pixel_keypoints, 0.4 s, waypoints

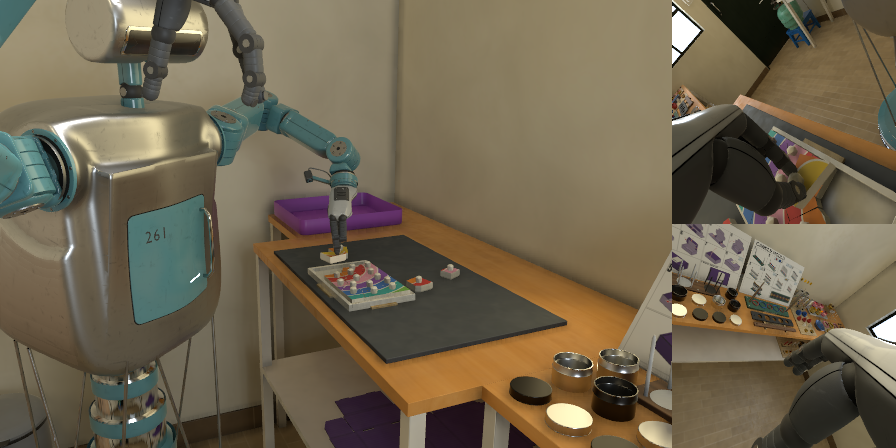R -125 -125 544, 0 96 26, 91 11 -40, 96, tips 15 -12 123, 21 106 124, 4 106 125. L 4 53 1338, 0 97 26, -1 -26 97, 3, tips 15 -33 124, 17 -56 126, 6 -45 63. Base. Camera 496, 0 -97 -26

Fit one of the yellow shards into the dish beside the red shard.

R355113500315296500417299500 L497463510498538507496541512t501491498i500509497m500500500 B500500500
